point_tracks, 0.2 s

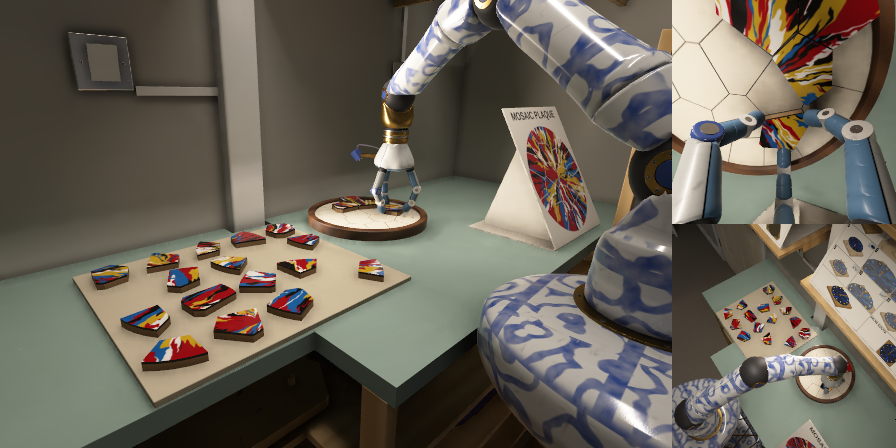R 134 -47 946, -1 94 34, 73 -23 64, 51, tips 0 -33 147, 30 16 146, -29 17 147. Base. Camera 294, 1 -95 -32
0: (393.5, 153.8, 0.905)
1: (380.7, 206.4, 0.923)
2: (399.6, 200.6, 0.969)
3: (0.000, -0.033, 0.147)
4: (0.030, 0.016, 0.146)
5: (-0.029, 0.017, 0.147)
base: (0.000, 0.000, 0.000)

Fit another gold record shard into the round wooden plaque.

0: (393.4, 153.9, 0.905)
1: (379.7, 206.7, 0.921)
2: (400.3, 200.5, 0.971)
3: (0.000, -0.037, 0.147)
4: (0.033, 0.018, 0.146)
5: (-0.032, 0.019, 0.147)
